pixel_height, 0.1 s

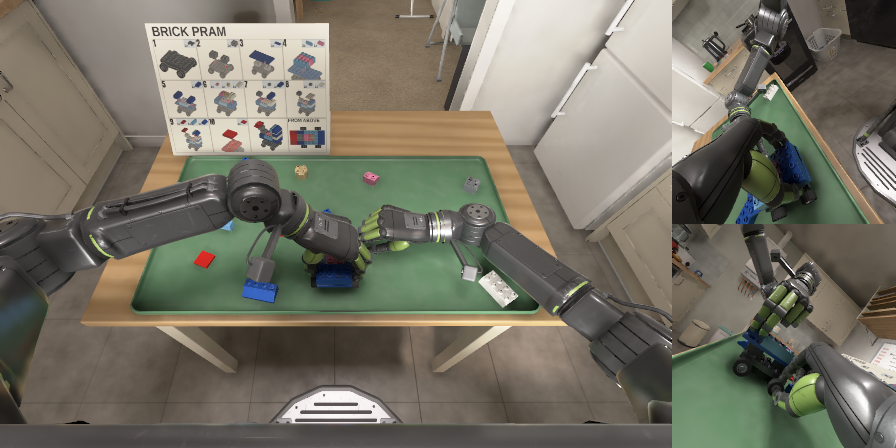R 54 561 332, -70 71 0, -71 -70 1, 4, tips 15 33 125, 15 61 125, 6 44 74, -10 40 66, -21 39 60. L -1 507 252, 0 100 -1, -100 0 2, 57, tips 16 -9 124, 24 -82 126, 7 -81 125, -10 -43 56, -22 -41 51. Base. Head 0 55. Camera 595, 0 82 57, 100 0 0

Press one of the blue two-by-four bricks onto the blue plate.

R361248029500500499497t500501499i501495499m500500500r500500500l500500500 L334270086500500500485t502464492i499518497m499519495r500500500l500500500 B500500500 E501500
